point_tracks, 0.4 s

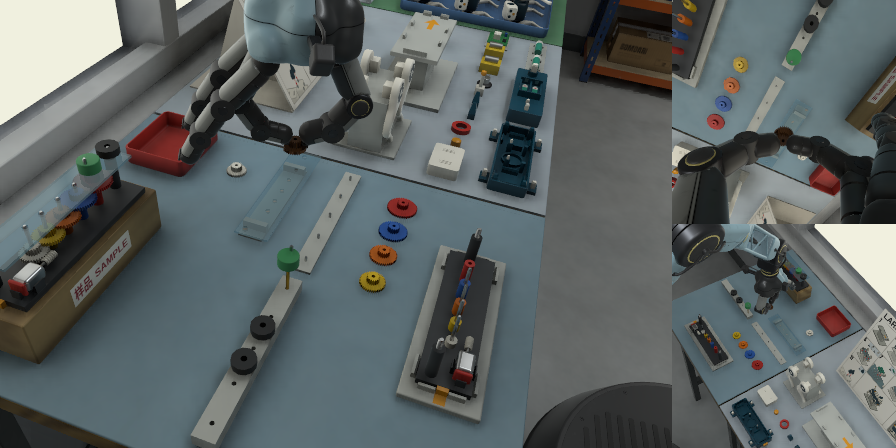R -46 -93 635, -12 75 65, -98 1 -19, 6, tips 0 -17 158, 30 111 168, 0 13 160, -30 110 168. Camera 502, 8 -75 -66
0: (302.1, 32.8, 0.557)
1: (305.3, 138.1, 0.638)
2: (281.6, 137.8, 0.633)
3: (0.000, -0.017, 0.158)
4: (0.030, 0.111, 0.168)
5: (0.000, 0.013, 0.160)
6: (-0.030, 0.110, 0.168)

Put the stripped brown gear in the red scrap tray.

0: (237.1, -0.1, 0.606)
1: (244.1, 101.1, 0.687)
2: (227.4, 102.3, 0.680)
3: (0.000, -0.015, 0.157)
5: (0.000, 0.009, 0.159)
6: (-0.030, 0.110, 0.167)
